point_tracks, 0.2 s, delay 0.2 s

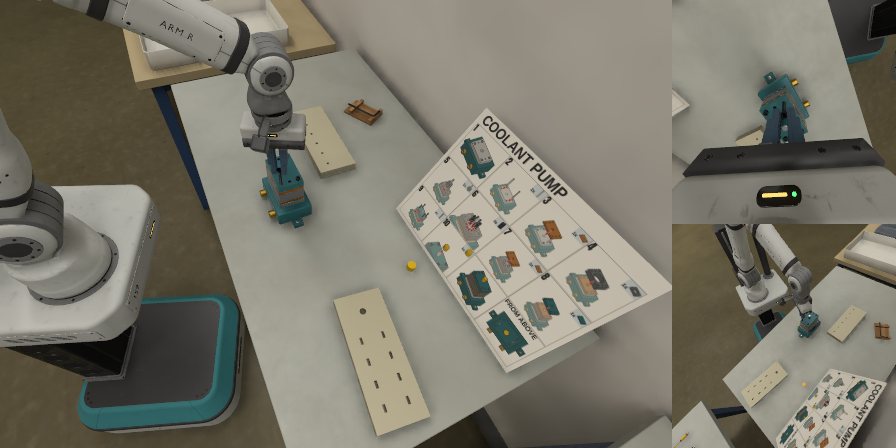R -116 -116 710, -5 55 83, -100 -4 -3, 9. Base. Camera 693, 5 -56 -83
0: (272.2, 119.0, 0.610)
1: (285.2, 166.6, 0.710)
2: (271.0, 165.9, 0.709)
base: (0.000, 0.000, 0.000)

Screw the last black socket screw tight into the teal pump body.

0: (272.9, 123.8, 0.619)
1: (283.6, 170.0, 0.719)
2: (273.9, 169.5, 0.718)
